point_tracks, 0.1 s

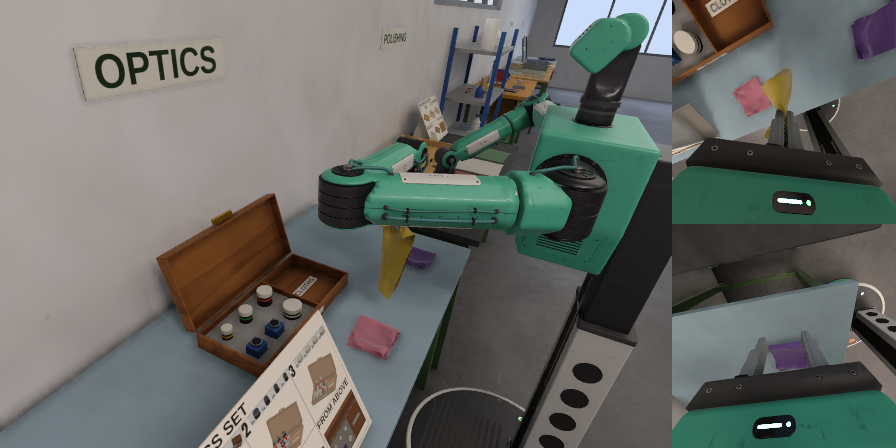R 384 -56 1585, -13 92 37, 88 28 -37, 50. L 173 0 1127, -6 87 48, 88 -18 43, 2. Base. Camera 829, 6 -87 -48
0: (439.9, 179.4, 1.540)
1: (424.3, 206.4, 1.598)
2: (441.6, 211.2, 1.571)
10: (403.1, 183.2, 1.069)
11: (400.5, 222.1, 1.132)
12: (393.9, 223.6, 1.122)
base: (0.000, 0.000, 0.000)

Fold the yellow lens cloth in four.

10: (403.2, 183.2, 1.069)
11: (400.2, 222.2, 1.131)
12: (394.2, 223.5, 1.122)
